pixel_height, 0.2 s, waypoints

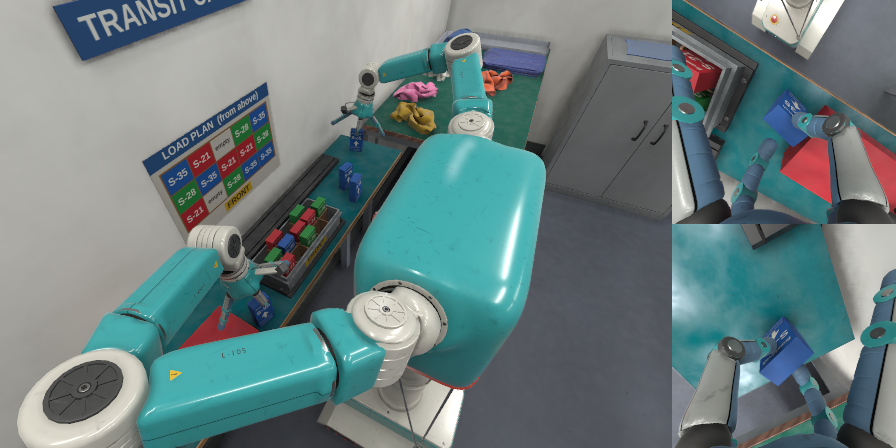R 70 663 1108, -17 98 3, 16 0 99, 25, tips 0 -19 123, 96 0 109, 0 19 123, -95 0 109. L -188 639 389, 11 98 13, 73 1 -68, 25, tips 0 20 124, 96 0 109, 0 -19 123, -93 0 111. Base. Camera 744, -1 73 69, 100 2 0

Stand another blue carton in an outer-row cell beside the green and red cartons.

R356130081500500500491t500505500i501500499m500495500r499500499 L255295105500500500501i500500500m500500500r497500497 B500500500
